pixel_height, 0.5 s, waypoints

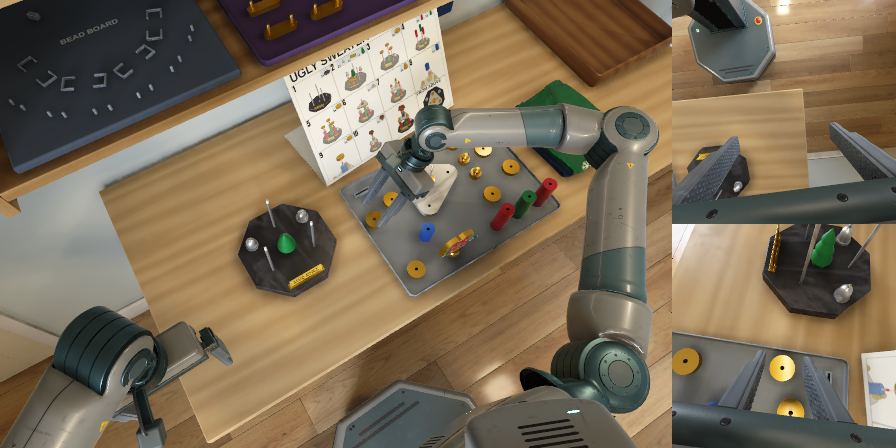R 81 993 495, -39 89 -24, -53 0 85, 52. L -232 742 88, 0 100 0, -84 0 -55, 128. Base. Camera 1054, -1 91 42, 100 1 0

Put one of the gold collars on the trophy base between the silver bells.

R373218022499500500500 L182382312 B500500500
